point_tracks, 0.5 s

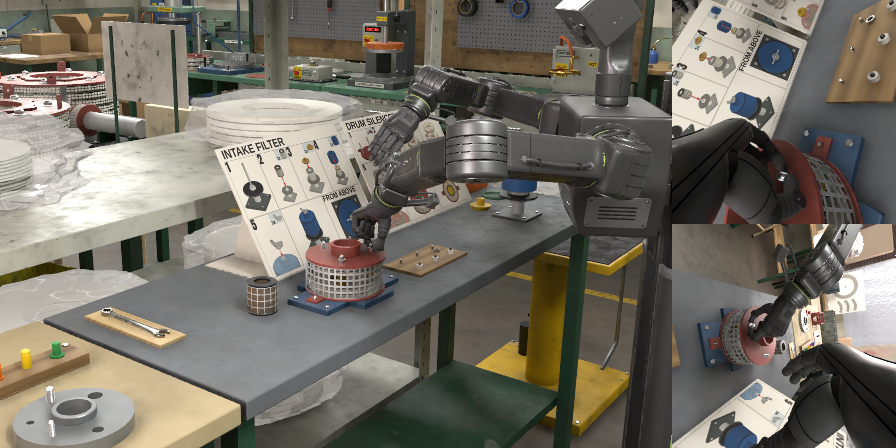R 106 -139 1850, -53 76 37, -27 27 -93, 72, tips 13 -3 104, 18 82 105, 4 81 105, -11 82 102, -23 82 89. L 69 53 1718, -18 96 21, 37 26 -89, 2, tips 19 -29 90, 15 -51 91, 5 -37 53, -8 -36 47, -18 -35 43. Base. Camera 614, 1 -96 -28
0: (415.4, 113.8, 1.805)
1: (388.7, 154.7, 1.892)
2: (379.5, 163.2, 1.807)
3: (0.013, -0.003, 0.104)
4: (0.018, 0.082, 0.105)
5: (0.004, 0.081, 0.105)
6: (-0.011, 0.082, 0.102)
7: (-0.023, 0.082, 0.089)
10: (381.0, 191.4, 1.693)
11: (371.8, 251.0, 1.708)
12: (367.3, 247.7, 1.728)
13: (0.019, -0.029, 0.090)
14: (0.015, -0.051, 0.091)
15: (0.005, -0.037, 0.053)
16: (-0.008, -0.036, 0.047)
17: (-0.018, -0.035, 0.043)
base: (0.000, 0.000, 0.000)

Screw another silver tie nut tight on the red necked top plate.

0: (415.1, 113.8, 1.805)
1: (388.5, 154.8, 1.892)
2: (379.3, 163.2, 1.807)
3: (0.013, -0.004, 0.104)
4: (0.018, 0.082, 0.104)
5: (0.004, 0.082, 0.105)
6: (-0.010, 0.081, 0.102)
10: (380.7, 192.6, 1.694)
11: (372.4, 252.6, 1.706)
12: (366.4, 248.3, 1.732)
13: (0.019, -0.025, 0.090)
14: (0.014, -0.057, 0.091)
17: (-0.018, -0.034, 0.044)
